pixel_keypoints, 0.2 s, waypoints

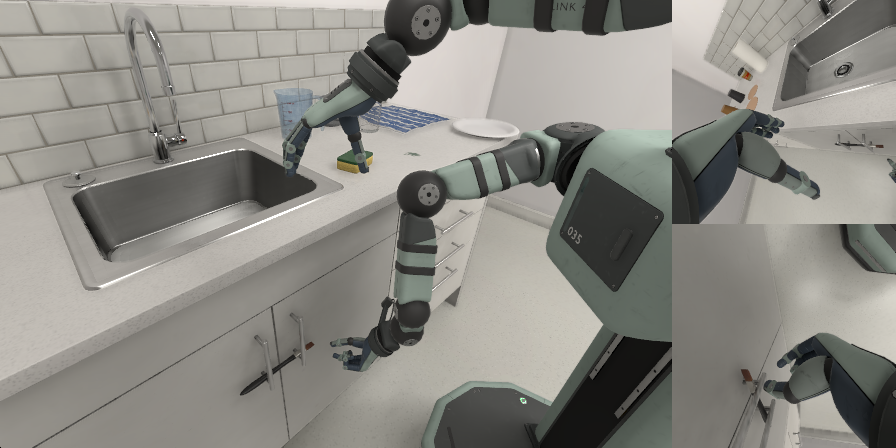R 0 305 797, -95 3 32, 16 90 40, 13, tips 13 21 105, 13 57 106, 5 37 62, -8 34 55. L -11 -81 462, -1 84 54, 100 3 -3, 81, tips 13 10 103, 18 -89 104, 3 -89 105, -11 -90 102. Camera 1263, 1 -84 -54

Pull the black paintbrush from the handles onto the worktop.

R544694504495681505496693502t500501500i500500499m500500500r500500500 L491275501
